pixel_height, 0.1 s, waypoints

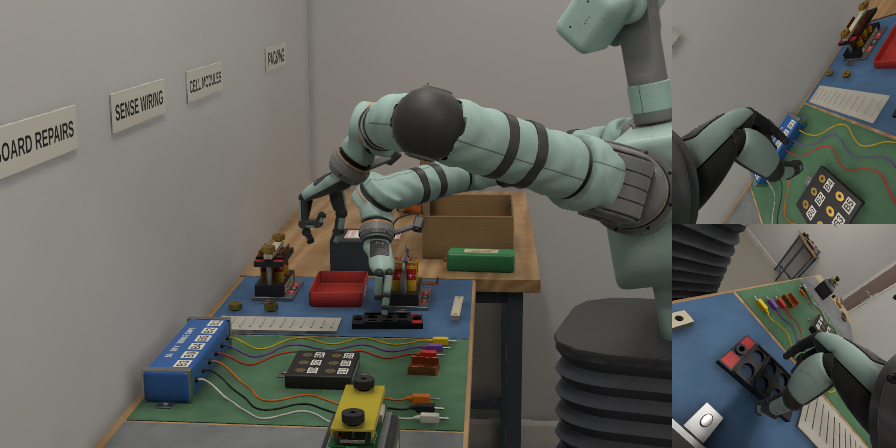R 75 553 1903, 0 100 1, -5 1 -100, 46, tips 13 -1 104, 13 79 105, 5 36 62. L -30 387 1713, 0 100 0, 92 0 -38, 16, tips 12 -19 104, 13 -59 105, 5 -36 62. Base. Camera 588, 0 21 98, 100 2 0

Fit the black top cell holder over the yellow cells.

R386314017499500500495t500504501i500497500m500500500 L321237201501500499501t500499500i500501500m500500500 B500500501
